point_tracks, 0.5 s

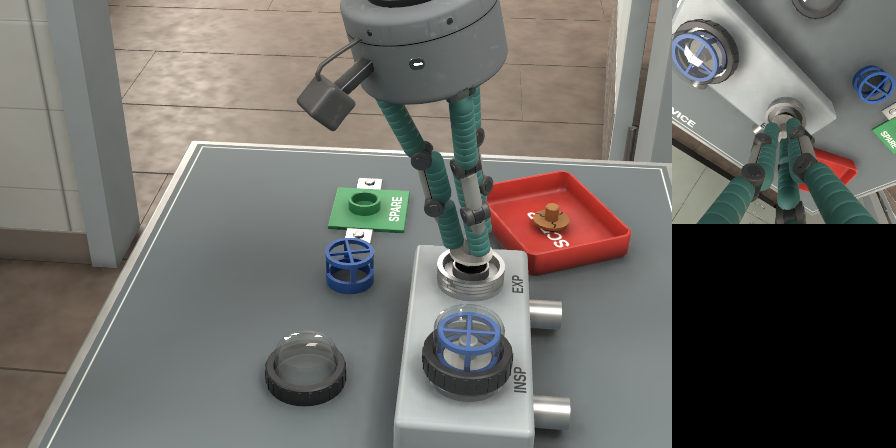R 99 4 755, 25 79 56, -96 10 28, 11. Camera 505, -2 -84 -54
0: (437.6, 89.4, 0.688)
1: (489.4, 226.8, 0.751)
2: (447.6, 231.0, 0.760)

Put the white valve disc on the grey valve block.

0: (438.7, 100.6, 0.693)
1: (487.6, 236.4, 0.756)
2: (450.7, 240.0, 0.764)
